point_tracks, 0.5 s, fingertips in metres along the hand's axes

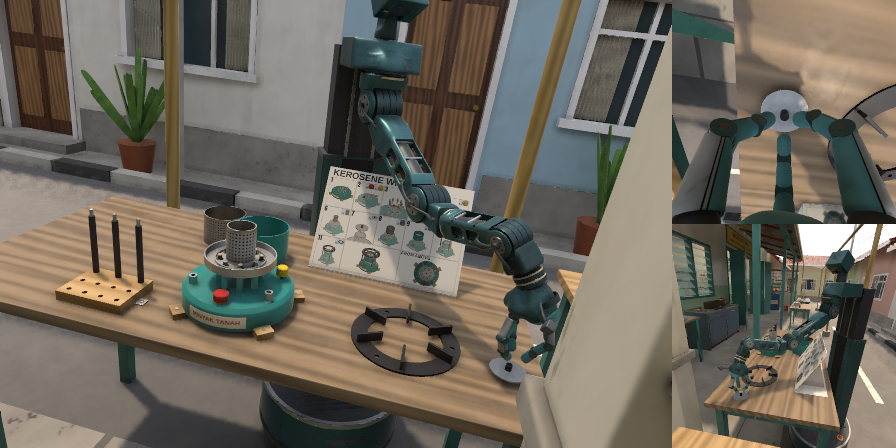R 368 261 926, -12 92 37, -82 -30 48, 25, tips 0 -21 153, 18 10 152, -18 10 152. Base. Camera 595, 12 -92 -36
0: (530.9, 300.0, 0.882)
1: (525.8, 355.1, 0.915)
2: (503.5, 345.5, 0.937)
3 thumb: (0.000, -0.021, 0.153)
4 index: (0.018, 0.010, 0.152)
5 middle: (-0.018, 0.010, 0.152)
base: (0.000, 0.000, 0.000)

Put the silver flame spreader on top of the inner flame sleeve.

0: (524.5, 313.5, 0.899)
1: (517.5, 366.2, 0.934)
2: (500.8, 358.9, 0.951)
3 thumb: (0.000, -0.014, 0.153)
4 index: (0.014, 0.008, 0.152)
5 middle: (-0.014, 0.008, 0.152)
